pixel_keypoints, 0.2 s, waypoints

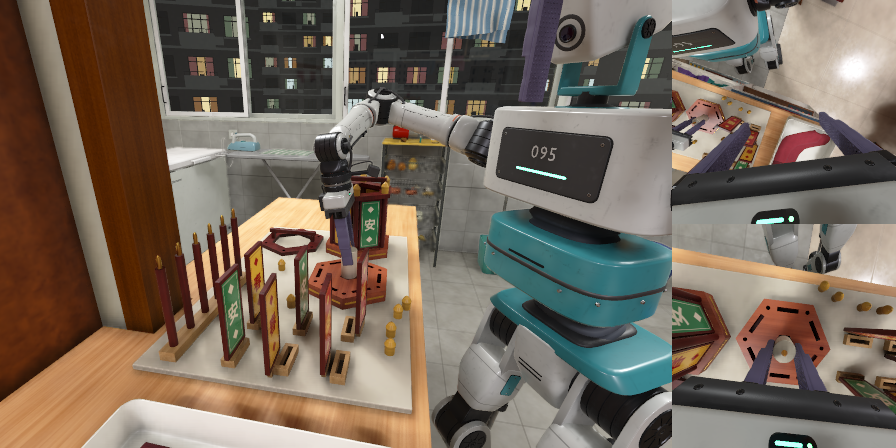R 31 76 816, 16 94 31, -18 34 -92, 36. L 230 -119 300, -1 94 34, 30 33 -90, 128. Base. Camera 442, 1 -94 -34

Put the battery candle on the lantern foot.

R504481504514546499510558510 L800096500 B500500500
